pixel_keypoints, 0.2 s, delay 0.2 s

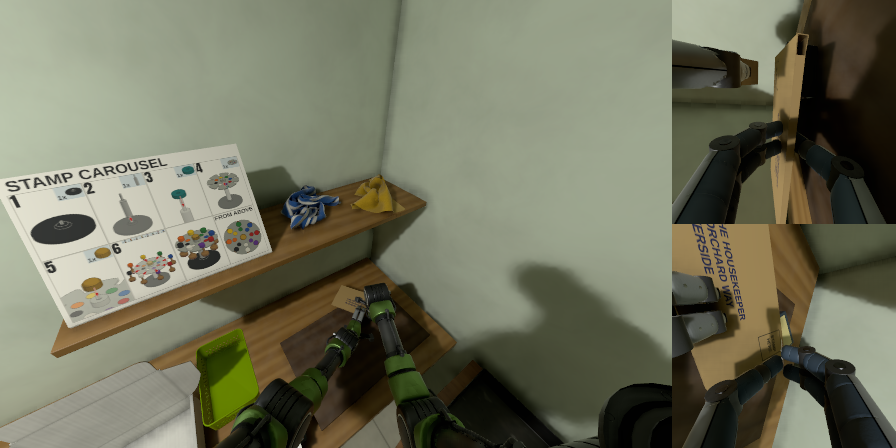R 187 333 958, 31 12 94, 27 -96 3, 0, tips 0 -9 145, 12 5 145, -12 5 145. L 112 385 981, 38 -36 85, -8 90 42, 2, tips 0 11 146, 12 -8 146, -12 -8 146. Base. Camera 945, 0 -81 -58

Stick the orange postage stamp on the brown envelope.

R537630517t500506499i500495498m500495498 L516661500524631498525628503t500481491i500515493m500513494 B500500500
